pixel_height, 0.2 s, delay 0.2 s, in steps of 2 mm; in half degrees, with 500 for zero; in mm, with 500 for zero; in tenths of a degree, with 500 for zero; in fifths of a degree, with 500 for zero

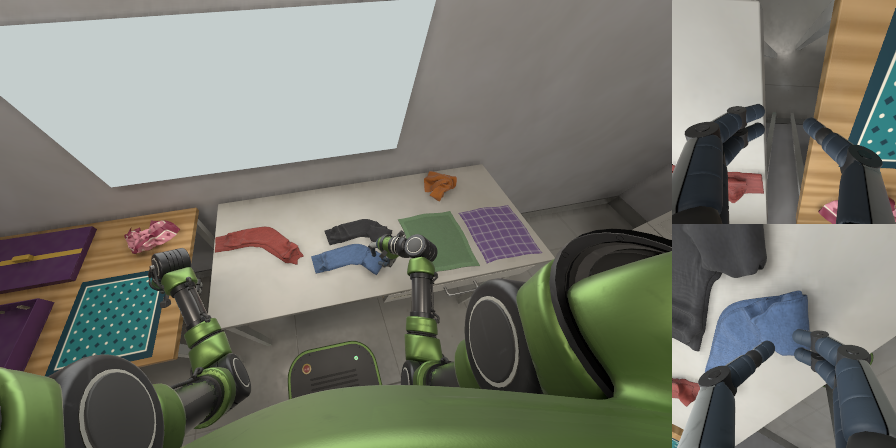R 166 828 381, -15 98 12, 77 19 -61, 20, tips 0 -19 145, 12 18 146, -12 18 146. L -523 818 245, 0 100 0, -99 0 -15, 42, tips 0 30 145, 12 -29 147, -12 -29 147. Base. Head -11 57. Camera 1701, 0 84 54, 100 0 0

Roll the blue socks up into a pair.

R378257435500499500506t500495500i500505500m500504500 L187290441500500500501t500500500i500500500m500500500 B500500500
